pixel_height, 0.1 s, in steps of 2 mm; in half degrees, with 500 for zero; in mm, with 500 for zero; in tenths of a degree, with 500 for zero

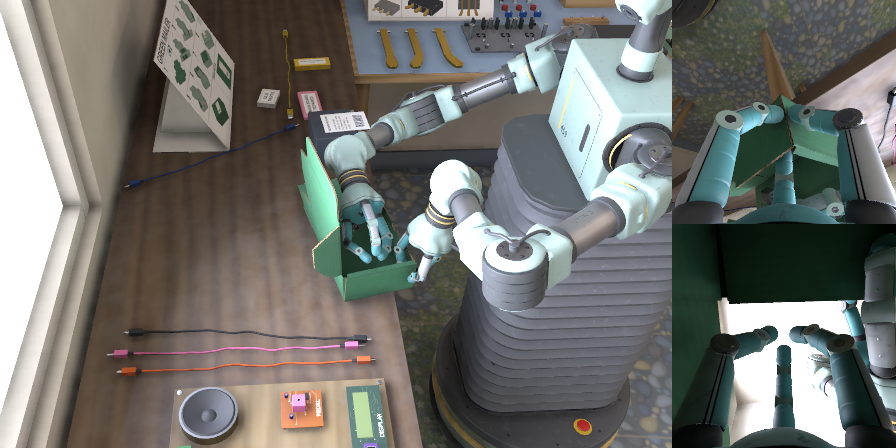R 107 972 941, 24 28 -93, 87 -49 7, 15, tips 0 -16 147, 13 8 146, -13 7 146. L 191 1055 965, -25 97 -7, -2 -7 -100, 6, tips 0 14 142, 8 -4 142, -8 -5 142. Base. Camera 1892, 2 69 72, 100 -3 0

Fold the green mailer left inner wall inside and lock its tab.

R374264452500501500501t500499500i500500500m499501499 L411272418500500500494t499491495i492500497m511510491 B500500500
